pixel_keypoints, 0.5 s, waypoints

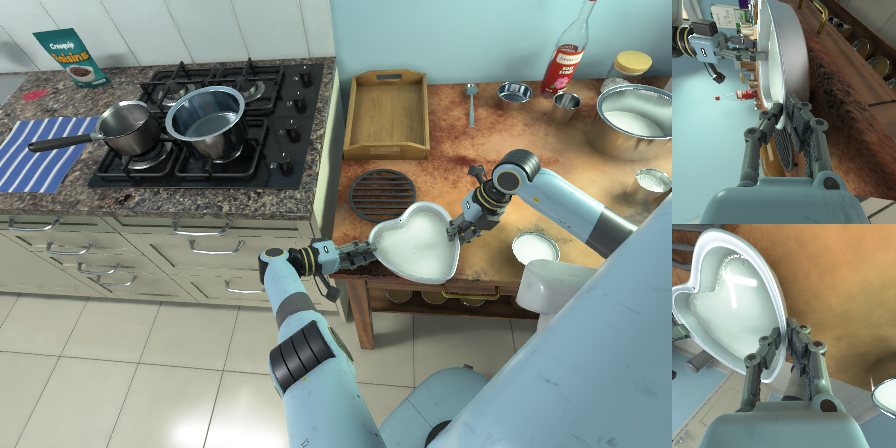R 276 31 854, -24 55 80, 97 9 22, 3. L 84 59 851, 92 -15 36, -19 63 75, 3. Camera 792, -12 -55 -83

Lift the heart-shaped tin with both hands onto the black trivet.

R645469491614515493620515491 L486547490533536489535531496
